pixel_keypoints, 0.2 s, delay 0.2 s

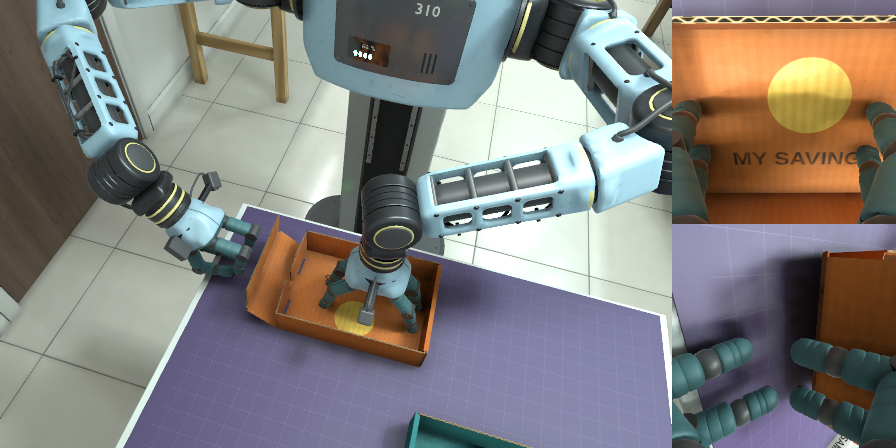R -136 63 752, 62 59 52, 74 -22 -63, 22, tips 19 -26 111, 19 12 109, -19 12 109, -19 -12 109. L 52 117 740, -5 59 81, -96 -25 12, 112, tips 19 66 131, 19 -66 131, -19 -66 131, -19 66 131. Base. Camera 677, 5 -59 -81

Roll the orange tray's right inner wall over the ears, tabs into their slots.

R354494501408567496420562508t500508495i500494496m500494496r500506496 L543558511496603509573636511t499500501i500506503m500505502r500495502 B500500500
